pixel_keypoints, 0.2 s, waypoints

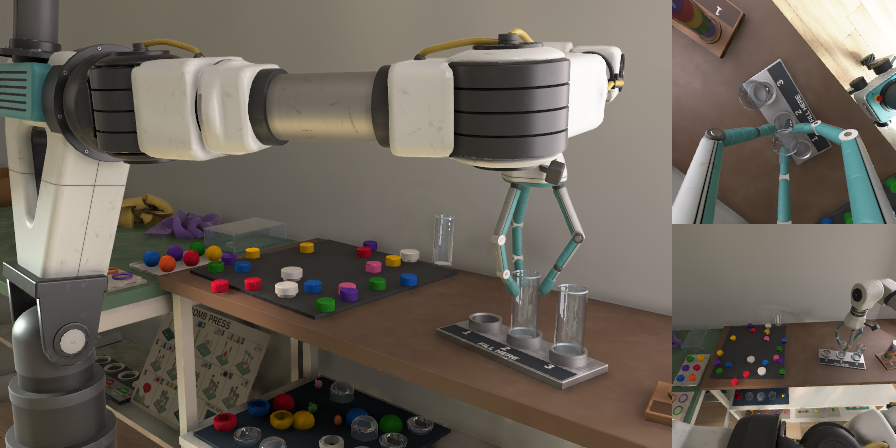R 268 85 975, 0 98 21, -89 -10 45, 33, tips 0 -21 199, 20 12 199, -20 12 199. Base. Camera 388, 0 -98 -21

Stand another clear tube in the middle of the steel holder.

R694465500710594499668585501t500497501i503501500m499501500 B500500500
